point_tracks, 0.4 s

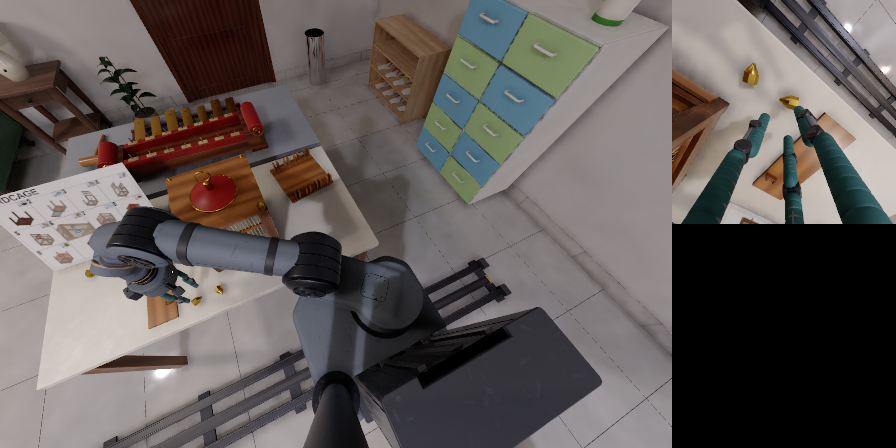R -509 230 801, 0 49 87, 28 84 -47, 46. Base. Camera 873, 0 -49 -87
0: (163.2, 280.6, 0.697)
1: (185.6, 281.3, 0.817)
2: (185.2, 300.1, 0.786)
base: (0.000, 0.000, 0.000)

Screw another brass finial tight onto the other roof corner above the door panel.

0: (175.1, 286.7, 0.718)
1: (195.5, 286.9, 0.838)
2: (195.5, 305.3, 0.806)
